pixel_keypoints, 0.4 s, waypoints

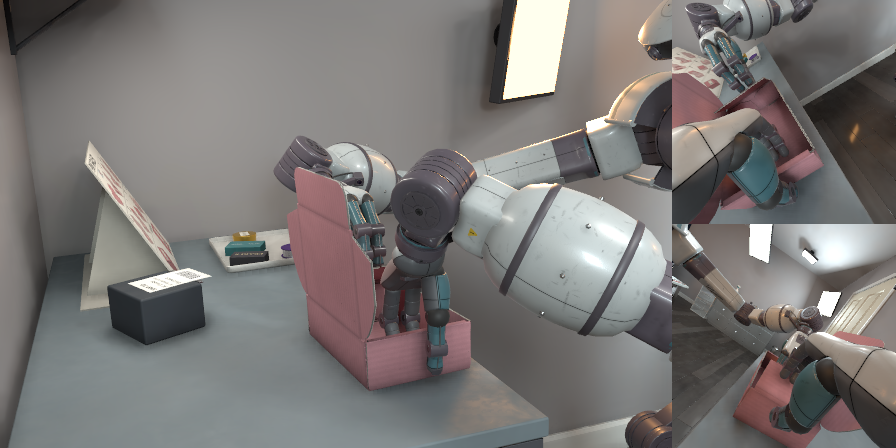R 44 64 1171, 22 94 -25, 29 -31 -90, 51, tips 22 22 153, 30 93 154, 6 94 154. L 115 174 994, 10 99 10, 36 6 -93, 46, tips 22 -23 153, 30 -89 154, 6 -92 154. Base. Camera 1283, -5 -97 -22

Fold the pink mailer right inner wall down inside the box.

R519483476523598495541592489t500500500i500501501m500500500 L575574505597714497571696509t499500500i500480502m500494502 B500500500
